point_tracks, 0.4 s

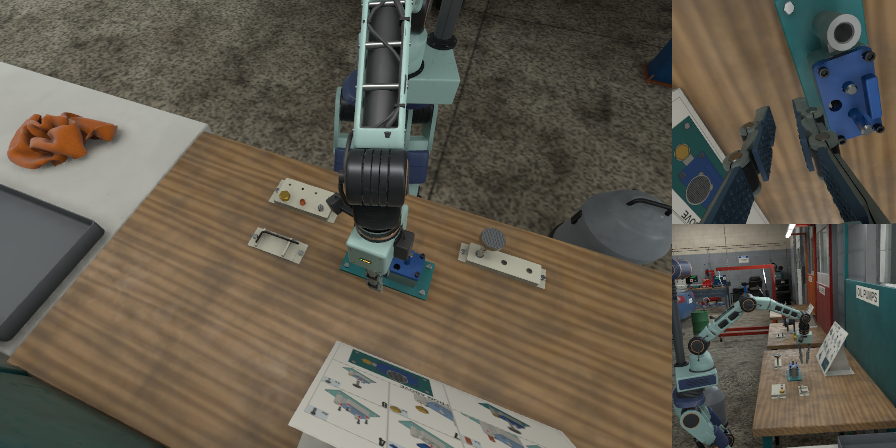R 81 97 618, 12 54 83, 43 -78 44, 21. Base. Camera 681, 1 -52 -85
0: (377.4, 243.7, 0.518)
1: (374.0, 284.3, 0.609)
2: (382.3, 265.6, 0.627)
base: (0.000, 0.000, 0.000)

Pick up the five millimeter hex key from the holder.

0: (300.0, 223.2, 0.553)
1: (319.3, 270.1, 0.630)
2: (329.4, 250.2, 0.652)
